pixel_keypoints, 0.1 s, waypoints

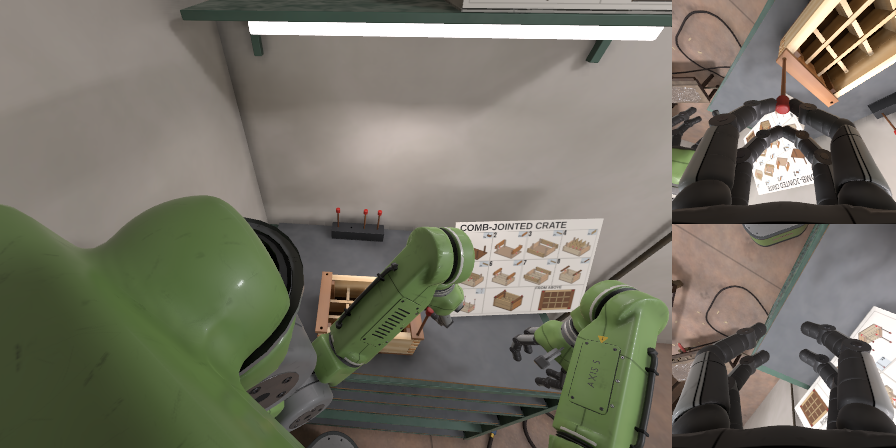R 440 310 595, 0 70 72, -45 -64 62, 38, tips 18 -27 147, 18 27 147, -18 26 147, -18 -26 146. L 215 174 582, 29 51 81, -59 -57 57, 9, tips 18 11 146, 18 -14 146, -18 -6 146, -18 4 146. Base. Head 50 46. Camera 809, 0 -70 -72

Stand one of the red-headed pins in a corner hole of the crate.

R730677500710729497684687503t500501500i500500500m500500500r500500500 L597594509593615503601625512t500483492i500524489m500526485r500474484 B500500500 E499500
